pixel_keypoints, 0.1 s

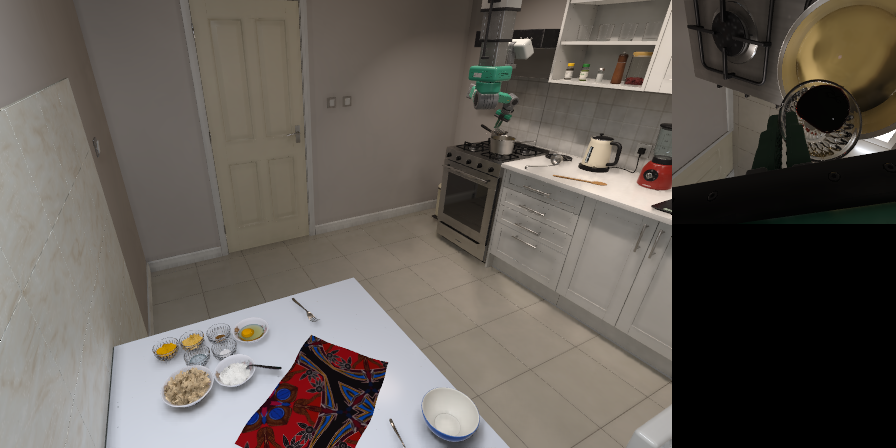R 1231 -742 2822, -23 72 66, 72 58 -38, 7. Base. Camera 958, -1 -90 -44

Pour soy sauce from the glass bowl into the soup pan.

R667333501658354499659355501 B500500500
